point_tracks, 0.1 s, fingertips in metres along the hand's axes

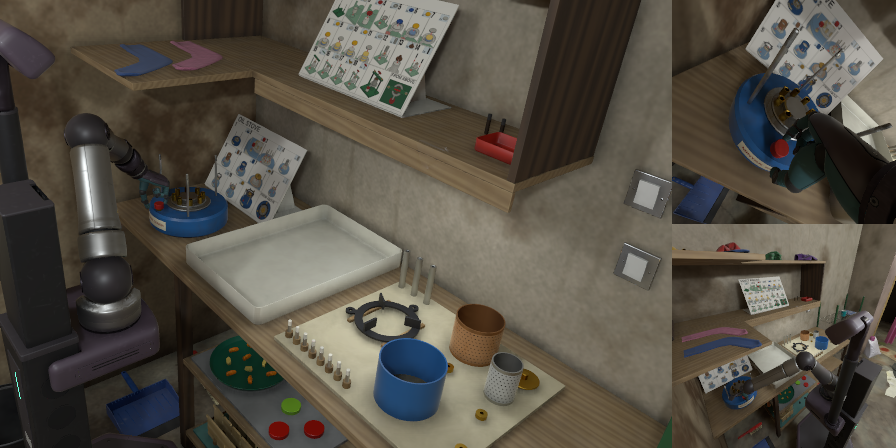R -584 -68 1975, -9 88 47, 75 -25 61, 27, tips 14 19 124, 15 80 125, 7 43 70, -10 41 60, -22 40 54. Base. Camera 1008, 9 -88 -46
0: (152.9, 167.9, 1.919)
1: (147.9, 203.7, 1.960)
2: (161.5, 200.4, 1.989)
3 thumb: (0.014, 0.019, 0.124)
4 index: (0.015, 0.080, 0.125)
5 middle: (0.007, 0.043, 0.070)
6 ring: (-0.010, 0.041, 0.060)
7 little: (-0.022, 0.040, 0.054)
base: (0.000, 0.000, 0.000)

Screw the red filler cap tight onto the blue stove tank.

0: (153.1, 168.8, 1.913)
1: (148.4, 204.8, 1.954)
2: (161.3, 201.2, 1.984)
4 index: (0.015, 0.077, 0.125)
5 middle: (0.007, 0.043, 0.074)
6 ring: (-0.010, 0.042, 0.064)
7 little: (-0.022, 0.041, 0.058)
